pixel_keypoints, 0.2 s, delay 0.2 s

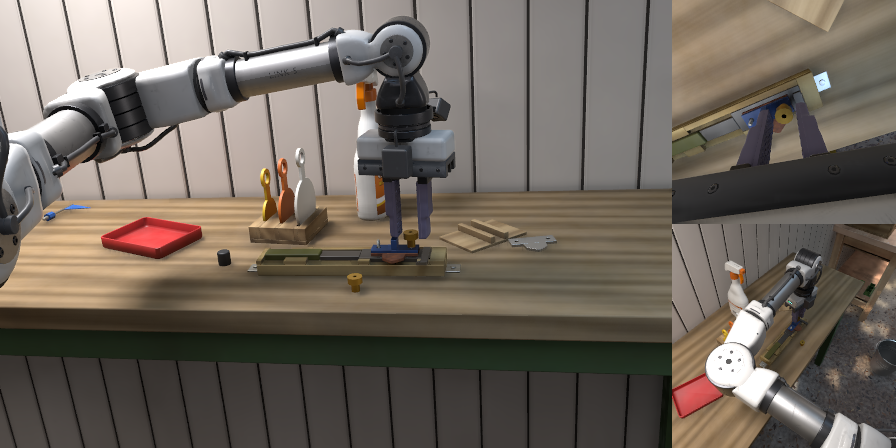R 94 4 951, 9 93 35, 92 6 -38, 26. Base. Camera 401, -9 -93 -35

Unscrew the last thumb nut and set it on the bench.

R567365500566494512579511487 B500500500
